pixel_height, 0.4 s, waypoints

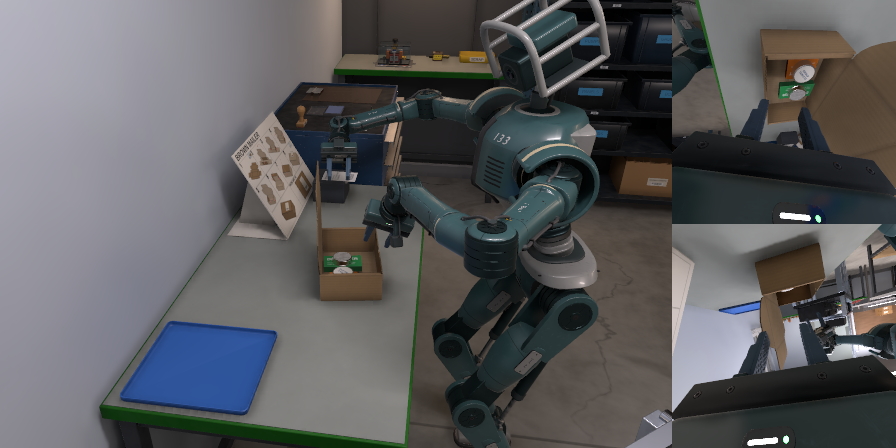R -1 686 1564, -2 39 -92, 100 0 -2, 43. L 92 695 1200, -23 85 47, -95 -31 9, 43. Base. Camera 863, -1 48 88, 100 1 0

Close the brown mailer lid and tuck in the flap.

R328174181504571499500 L350253175545448499500 B500500500
